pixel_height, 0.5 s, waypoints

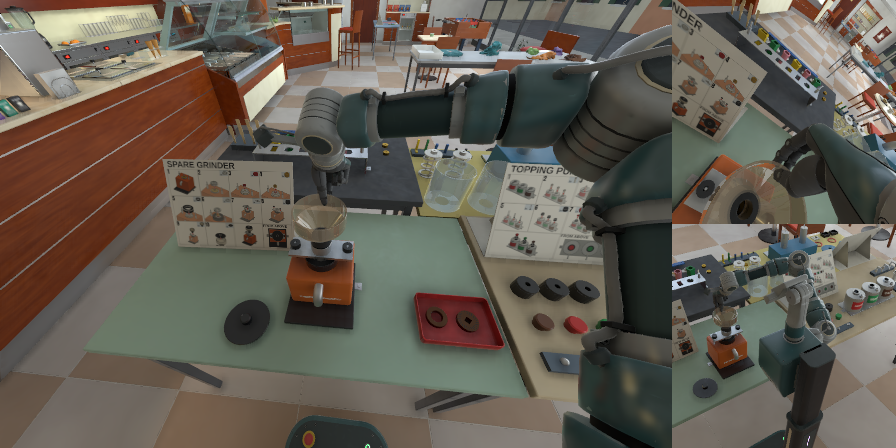R -27 341 414, -1 99 -12, 9 12 99, 0, tips 16 40 124, 25 51 124, 6 50 125, -10 43 56, -22 42 51. Base. Head 6 46. Camera 636, 0 72 69, 100 0 0

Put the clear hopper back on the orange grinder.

R324198293500500501500t500500500i500500500m500500500r500500500l501500500 B500500500
